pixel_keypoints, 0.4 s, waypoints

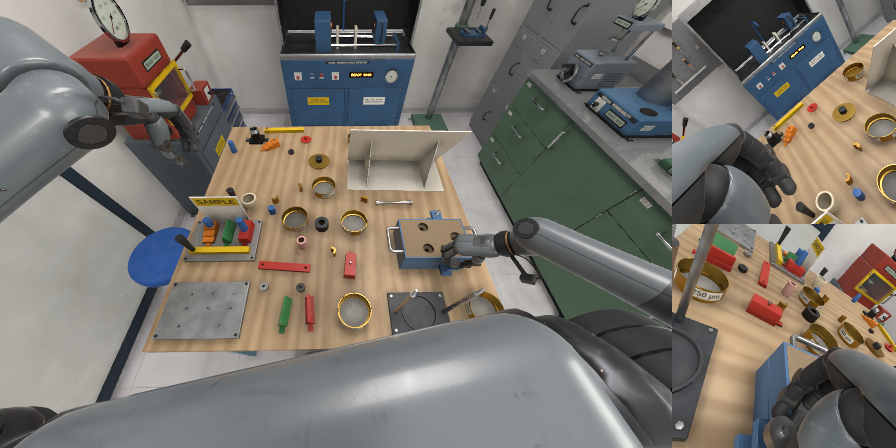R 360 115 677, 0 55 84, -91 -35 23, 24, tips 16 27 123, 25 68 124, 6 67 124, -13 40 63. L -309 -147 458, 0 54 84, -6 84 -54, 26, tips 16 -25 124, 25 -68 124, 6 -68 125, -13 -40 67. Base. Head -11 57. Camera 1589, 0 -55 -84

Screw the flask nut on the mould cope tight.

R638527499626558504608553496t500496500i500504500m500504500r500500500 L307301501343405497355380504t500500500i500500500m500500500r500500500 B500500500 E501500
